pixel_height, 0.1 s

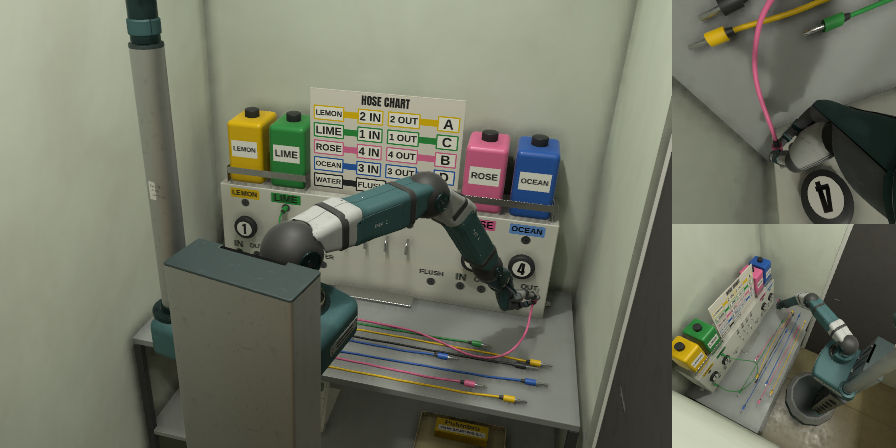R 539 964 1470, 93 22 30, -32 88 34, 2, tips 16 35 124, 16 60 126, 6 45 62. Base. Camera 1072, 0 45 89, 100 -1 0

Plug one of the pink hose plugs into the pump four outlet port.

R527304085490488496498t500512496i502487496m500500500
